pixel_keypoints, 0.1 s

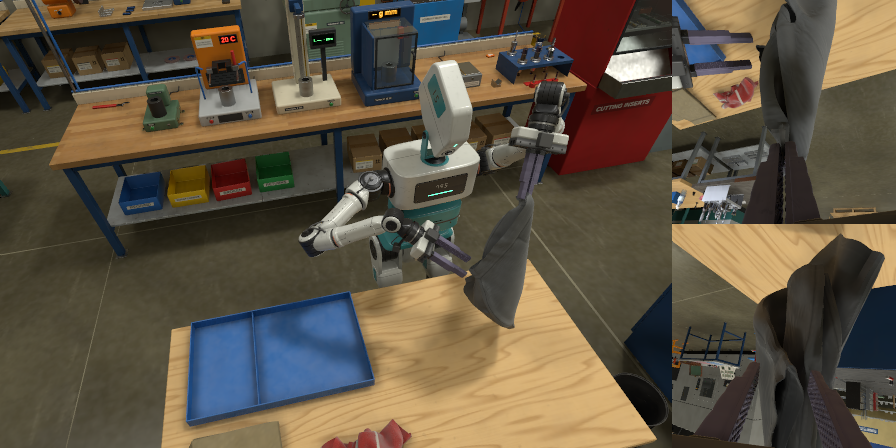R 391 127 1260, 84 54 4, 39 -66 64, 54. L 494 -76 1076, -18 97 15, 98 18 1, 4. Base. Camera 1386, -4 -71 -70

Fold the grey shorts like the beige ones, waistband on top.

R598532500628575502632552497 L698387500690456500684454500 B500500500
